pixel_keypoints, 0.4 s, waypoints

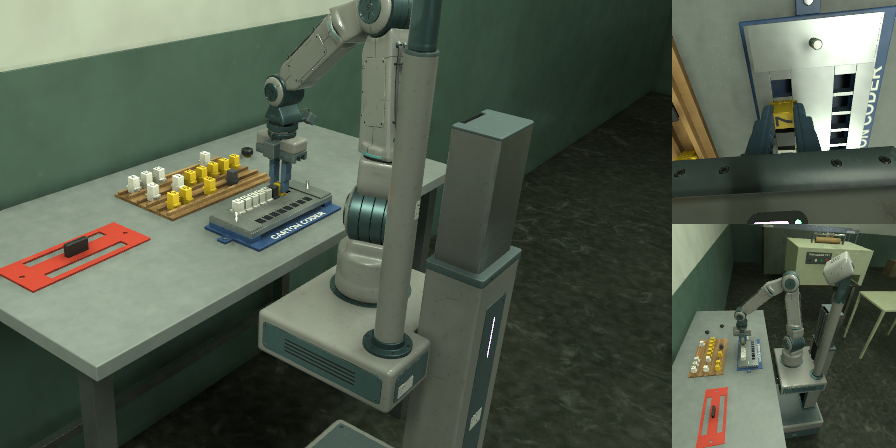R -129 -89 1725, -8 90 43, 81 31 -50, 19. Base. Camera 723, 7 -90 -43

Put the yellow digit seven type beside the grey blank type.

R445366500434435503453446498 B500500500
